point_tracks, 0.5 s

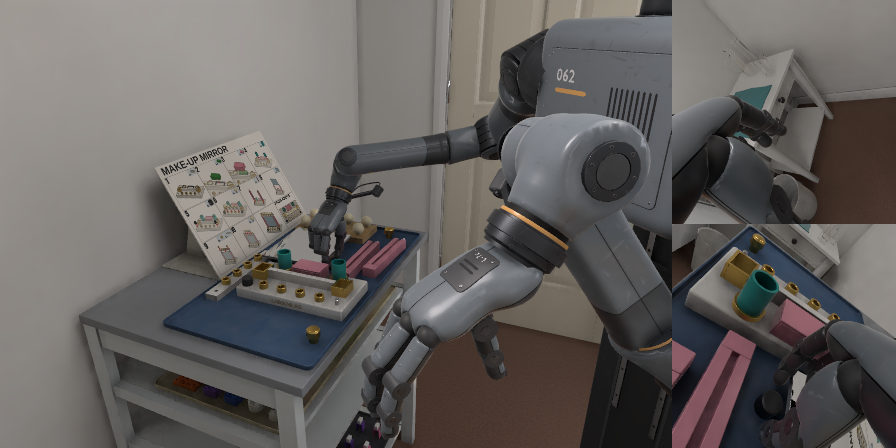R -12 80 1196, 3 93 37, -59 31 -74, 21, tips 17 21 124, 26 72 124, 6 43 75, -13 40 66. L 91 141 443, 4 92 38, 96 -14 24, 96, tips 17 13 122, 29 -106 123, 6 -107 125, -18 -107 121. Camera 1346, -4 -92 -38
0: (328.2, 209.5, 1.152)
1: (334.8, 253.1, 1.211)
2: (324.8, 259.2, 1.181)
3: (0.017, 0.021, 0.124)
4: (0.026, 0.072, 0.124)
5: (0.006, 0.043, 0.075)
6: (-0.013, 0.040, 0.066)
10: (442.4, 260.3, 0.397)
11: (493.6, 366.2, 0.457)
12: (375.8, 394.5, 0.429)
13: (0.017, 0.013, 0.122)
14: (0.029, -0.106, 0.123)
15: (0.006, -0.107, 0.125)
16: (-0.018, -0.107, 0.121)

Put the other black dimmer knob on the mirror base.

0: (328.6, 214.7, 1.155)
1: (334.0, 258.2, 1.212)
2: (326.6, 263.1, 1.189)
3: (0.017, 0.030, 0.124)
4: (0.025, 0.064, 0.125)
10: (442.2, 260.4, 0.397)
11: (493.4, 366.2, 0.457)
12: (375.6, 394.6, 0.429)
